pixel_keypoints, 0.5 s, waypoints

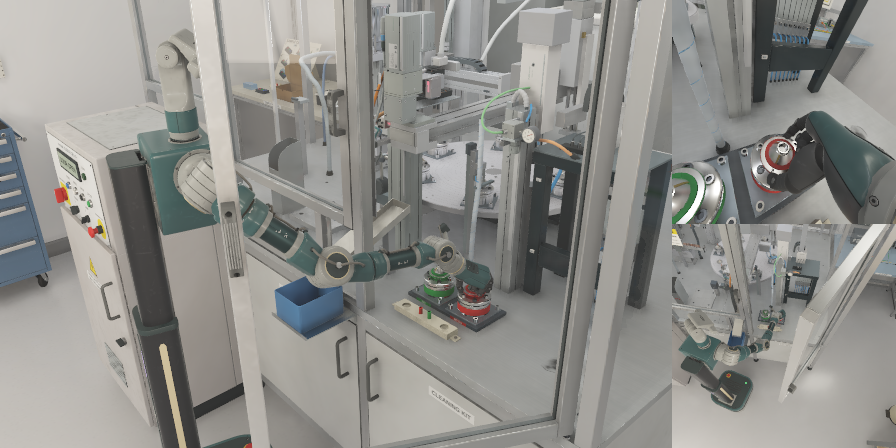R 395 186 1778, 11 66 74, 99 -2 -13, 39, tips 15 10 125, 15 83 125, 6 45 63, -10 42 56, -22 42 51. Base. Camera 1034, -5 -90 -43

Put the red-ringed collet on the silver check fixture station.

R639557500624596501649596500t500490500i500509500m500498507r500499504l500499503 B500500500
